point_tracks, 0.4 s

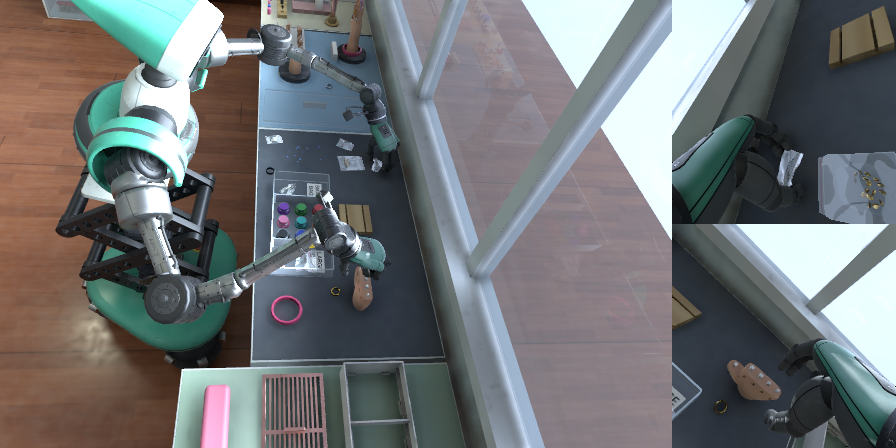R 55 104 1086, -15 61 78, 96 -11 27, 54, tips 15 12 124, 24 81 125, 7 81 125, -10 40 66, -21 39 60. L 133 -193 1525, -13 62 78, -63 -66 42, 44, tips 15 -15 125, 24 -74 126, 7 -73 125, -10 -40 66, -22 -39 59. Base. Camera 1827, 14 -61 -78
0: (369.7, 238.0, 0.992)
1: (343.5, 270.9, 1.076)
2: (374.2, 266.4, 1.096)
3: (0.015, 0.012, 0.124)
4: (0.024, 0.081, 0.125)
5: (0.007, 0.081, 0.125)
6: (-0.010, 0.040, 0.066)
7: (-0.021, 0.039, 0.060)
10: (384.3, 134.0, 1.432)
11: (369.8, 156.6, 1.538)
12: (383.1, 168.7, 1.511)
13: (0.015, -0.015, 0.125)
14: (0.024, -0.074, 0.126)
15: (0.007, -0.073, 0.125)
16: (-0.010, -0.040, 0.066)
17: (-0.022, -0.039, 0.059)
base: (0.000, 0.000, 0.000)

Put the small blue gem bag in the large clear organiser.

0: (369.7, 238.1, 0.992)
1: (343.6, 271.0, 1.076)
2: (374.1, 266.5, 1.095)
10: (384.2, 134.2, 1.432)
11: (371.4, 158.2, 1.535)
12: (381.6, 167.4, 1.515)
13: (0.015, -0.022, 0.125)
14: (0.024, -0.063, 0.126)
15: (0.007, -0.065, 0.125)
17: (-0.021, -0.039, 0.059)
